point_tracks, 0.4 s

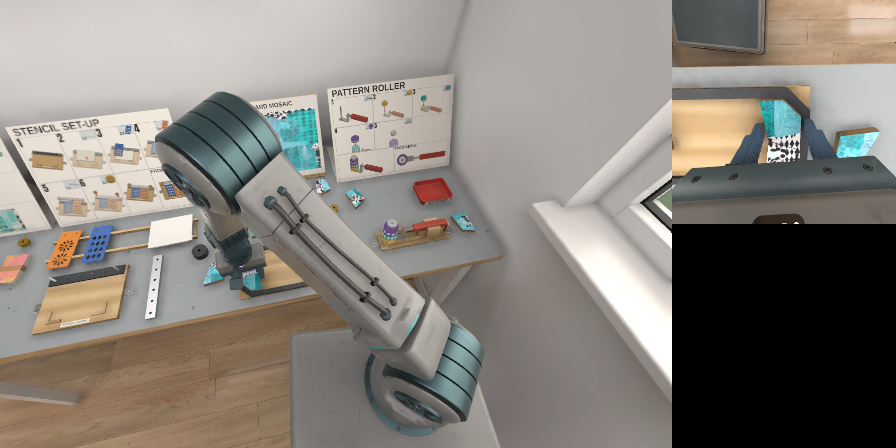R -234 143 804, -1 58 82, -96 22 -17, 52. Base. Camera 1564, 0 -58 -82
0: (237.8, 253.8, 0.706)
1: (262.5, 272.2, 0.810)
2: (235.8, 278.9, 0.798)
base: (0.000, 0.000, 0.000)

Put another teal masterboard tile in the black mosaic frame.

0: (235.9, 244.1, 0.687)
1: (264.7, 263.3, 0.792)
2: (230.5, 271.9, 0.777)
